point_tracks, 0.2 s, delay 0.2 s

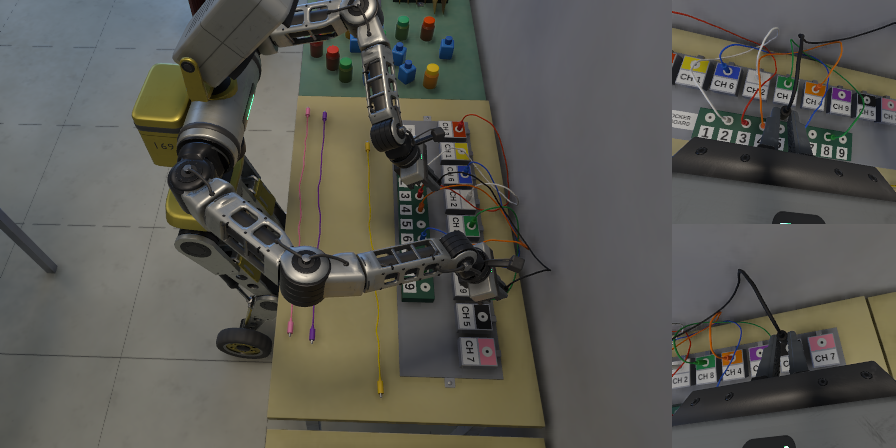R 350 140 1100, 60 42 67, -1 85 -53, 12. L 237 -99 1248, 61 44 66, -5 85 -52, 12. Base. Camera 1205, 0 -53 -85
0: (475.5, 268.1, 1.019)
1: (498.0, 281.9, 1.108)
2: (500.4, 295.6, 1.091)
10: (407.6, 156.0, 1.168)
11: (433.3, 187.6, 1.239)
12: (432.7, 176.8, 1.256)
base: (0.000, 0.000, 0.000)

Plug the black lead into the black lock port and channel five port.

0: (459.4, 285.1, 1.103)
1: (485.8, 298.8, 1.184)
2: (486.8, 307.0, 1.173)
10: (393.2, 185.6, 1.241)
11: (421.4, 210.2, 1.311)
12: (421.0, 203.6, 1.322)
